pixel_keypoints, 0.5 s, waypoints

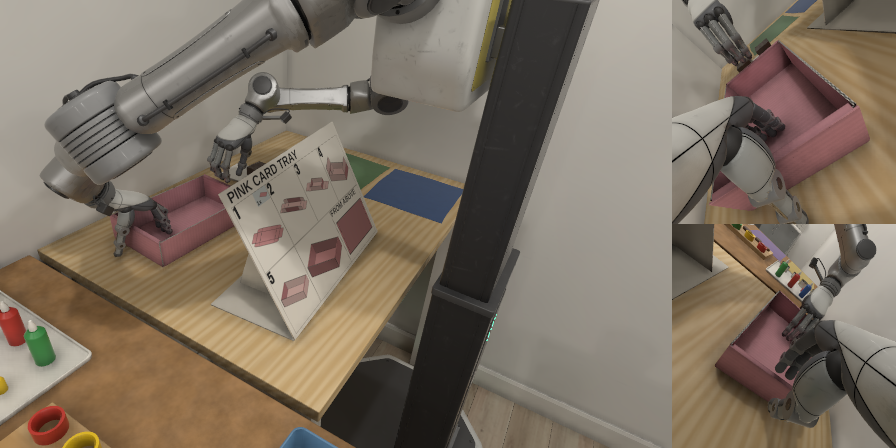R -272 -133 1172, -19 85 49, -54 33 -77, 34, tips 15 26 134, 25 77 136, 7 76 135, -11 76 131. L -440 36 1020, -7 83 56, -55 44 -71, 104, tips 9 10 133, 25 -112 135, 7 -113 135, -11 -113 132. Base. Camera 630, 7 -84 -54

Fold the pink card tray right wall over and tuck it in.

R400354497405415499388423494t500500500i500500499m500500500r500499500 L301458506286543505331509501t500500500i500500500m499496500r500500500 B500500500
